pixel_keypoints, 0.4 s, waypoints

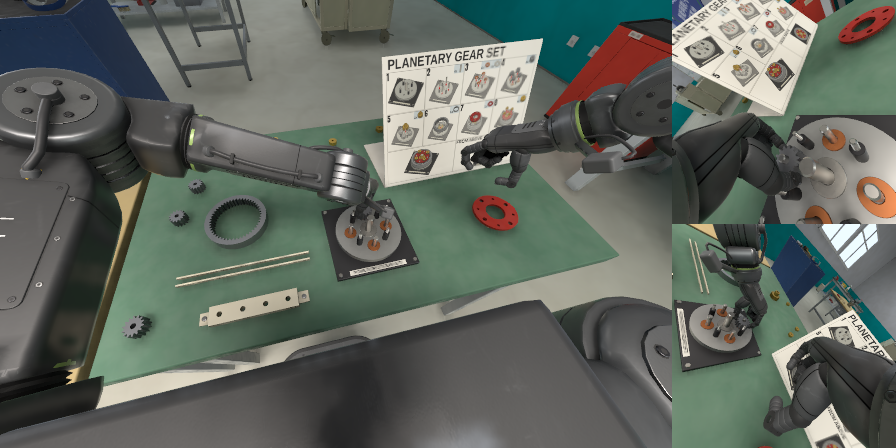R 268 -87 412, 0 54 84, -74 -57 36, 26, tips 14 13 90, 13 66 92, 5 37 62, -8 34 55, -18 33 49. L 66 -35 526, 1 56 83, -46 74 -50, 18, tips 12 -17 104, 13 -59 105, 5 -37 53, -9 -36 47, -18 -35 43. Base. Head -13 57. Camera 479, 0 -54 -84

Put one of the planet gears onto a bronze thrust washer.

R690336501657438498631418503t500500501i500500500m500500499r500500499l500500500 L533419497524487495531466502t500506500i500493500m500500502r500500501l501501501 B501501501 E501500
